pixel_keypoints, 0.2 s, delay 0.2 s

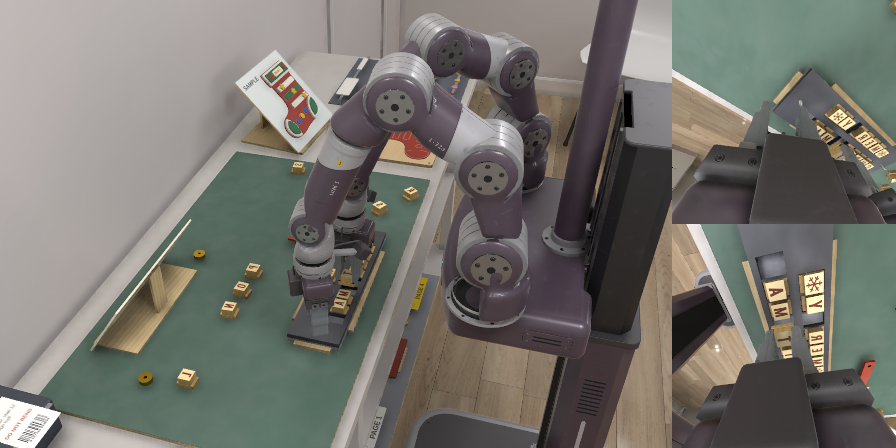R 24 95 1403, 2 80 60, -95 -17 25, 23. L -33 172 1283, 3 79 61, -19 -59 78, 39. Base. Camera 991, -2 -80 -60

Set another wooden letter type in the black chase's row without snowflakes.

R510500503519576502502571501 L478565500478624500484658500 B500500500
